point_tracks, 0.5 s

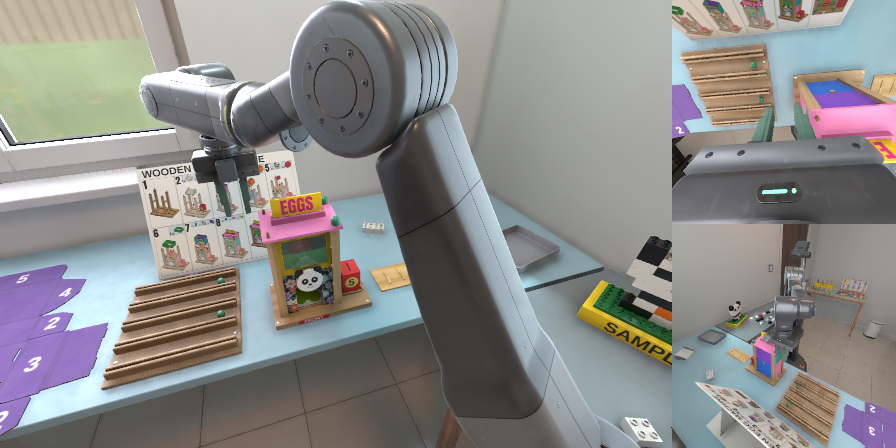R -200 -32 621, 4 84 54, 96 -18 22, 28. Base. Camera 1303, -3 -84 -54
0: (223.0, 150.1, 0.556)
1: (224.7, 209.1, 0.616)
2: (248.7, 205.1, 0.626)
base: (0.000, 0.000, 0.000)

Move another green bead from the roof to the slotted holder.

0: (262.0, 111.6, 0.498)
1: (259.9, 180.9, 0.558)
2: (285.7, 177.0, 0.568)
